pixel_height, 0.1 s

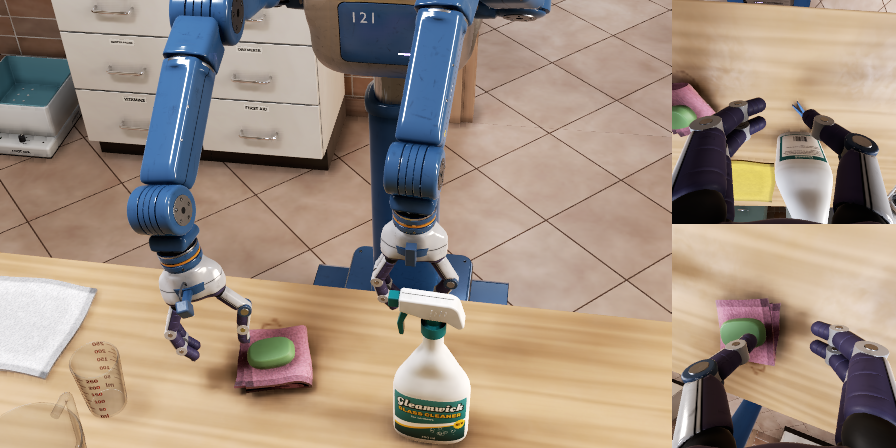R -225 1033 936, 21 97 -15, -98 20 -10, 60, tips 0 -39 146, 12 37 147, -12 37 147. L 68 987 967, 0 100 0, 98 0 -19, 40, tips 0 30 145, 12 -28 147, -12 -28 147. Camera 1113, -3 66 75, 100 5 0

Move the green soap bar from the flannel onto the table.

R220338081500484503502t500500500i500501500m500501500 L413296126500500500499t500500500i500500500m500500501
